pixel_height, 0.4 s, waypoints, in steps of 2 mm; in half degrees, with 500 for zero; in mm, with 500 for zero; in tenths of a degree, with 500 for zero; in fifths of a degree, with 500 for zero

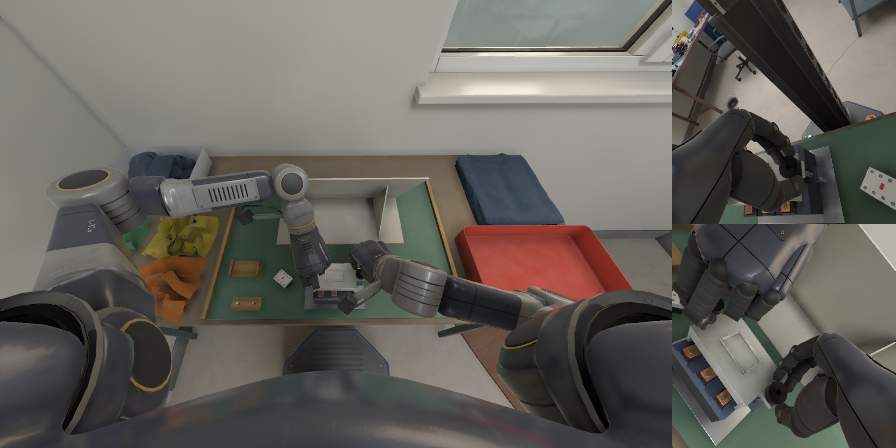R 64 536 192, 1 100 0, -39 0 92, 17, tips 6 30 123, 24 65 125, 6 59 123, -10 40 59, -22 40 54. L -69 535 188, 0 100 0, -32 0 95, 22, tips 19 -27 124, 24 -65 126, 6 -64 125, -10 -41 59, -22 -41 54. Base. Head 0 58. Camera 1472, 0 85 53, 100 0 0

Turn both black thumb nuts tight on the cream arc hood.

R360271469501501501506t504497500i500503500m500504501r500500500l500500500 L307272469500500500507t498503500i500495500m500496500r500501503l500500502 B500500500
